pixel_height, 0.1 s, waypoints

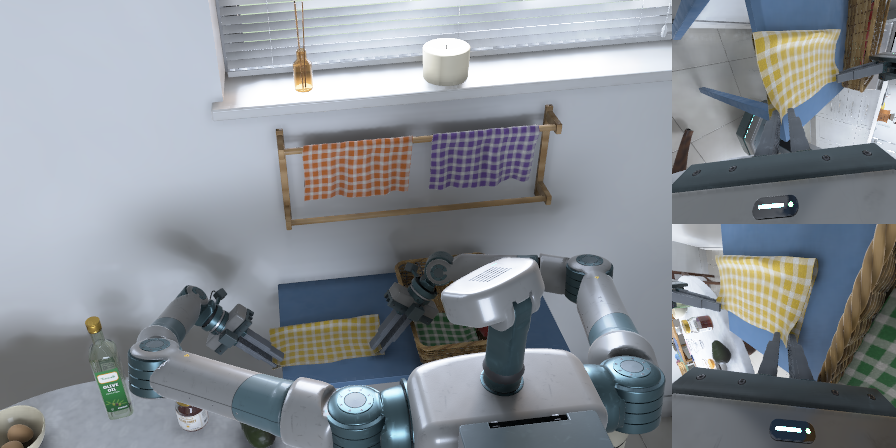R 43 1340 1339, -60 78 -19, 78 62 8, 15. L -215 1344 1308, 73 67 -7, 68 -73 6, 15. Base. Camera 1364, -3 58 81, 100 5 0

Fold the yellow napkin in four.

R379343028500501495504 L272357022500500500508 B500499500
